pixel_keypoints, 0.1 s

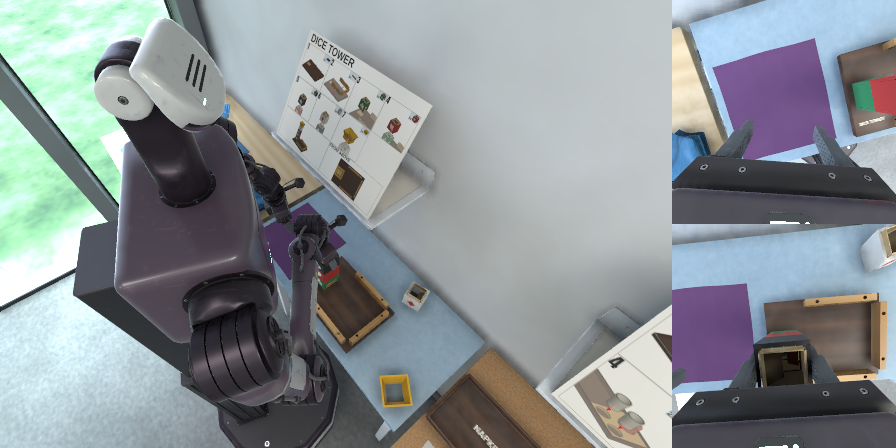R -28 105 1084, 19 47 86, 62 63 -47, 59. L -158 -13 1187, 21 53 82, 30 77 -57, 82. Base. Camera 1089, -1 -59 -80

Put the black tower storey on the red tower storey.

R481526503480535507500567499 L440462500 B500500500
